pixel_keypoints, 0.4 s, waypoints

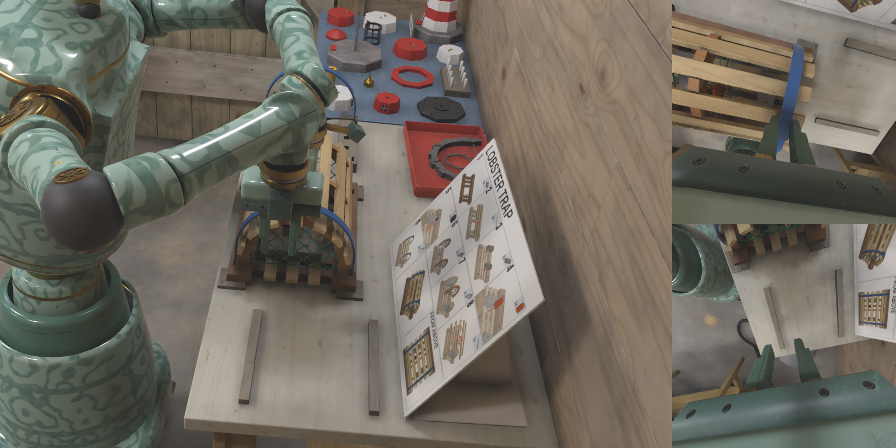R -84 30 1158, -10 79 61, 99 9 4, 29. L -63 -41 1344, -10 79 60, -3 60 -80, 15. Base. Camera 956, 9 -79 -60

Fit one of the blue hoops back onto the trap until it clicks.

R447429500426527500459531500 L468379504462474508462464499
